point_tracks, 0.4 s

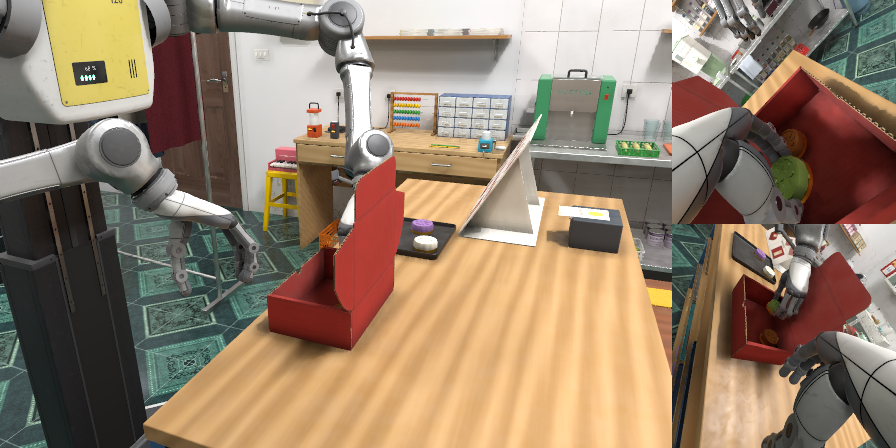R -184 82 777, 10 97 21, 86 -19 48, 71, tips 11 7 134, 25 95 136, 6 94 135, -11 95 131. L 49 84 1018, 18 94 29, 40 -34 85, 50, tips 13 -19 134, 25 -84 135, 7 -86 135, -12 -80 131. Base. Camera 1366, -1 -94 -35
0: (200.2, 198.9, 0.752)
1: (182.2, 284.9, 0.755)
2: (241.3, 270.2, 0.799)
3: (0.011, 0.007, 0.134)
4: (0.025, 0.095, 0.136)
5: (0.006, 0.094, 0.135)
6: (-0.011, 0.095, 0.131)
10: (349.6, 207.9, 0.983)
11: (366.1, 258.8, 1.047)
12: (353.1, 273.2, 0.988)
13: (0.013, -0.019, 0.134)
14: (0.025, -0.084, 0.135)
15: (0.007, -0.086, 0.135)
16: (-0.012, -0.080, 0.131)
base: (0.000, 0.000, 0.000)

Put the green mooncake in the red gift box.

0: (200.1, 198.9, 0.752)
1: (182.0, 284.8, 0.755)
2: (241.2, 270.2, 0.799)
3: (0.011, 0.008, 0.134)
10: (349.5, 230.6, 1.001)
11: (364.7, 280.8, 1.058)
12: (354.7, 293.0, 1.011)
13: (0.011, -0.032, 0.132)
14: (0.024, -0.077, 0.134)
15: (0.007, -0.081, 0.134)
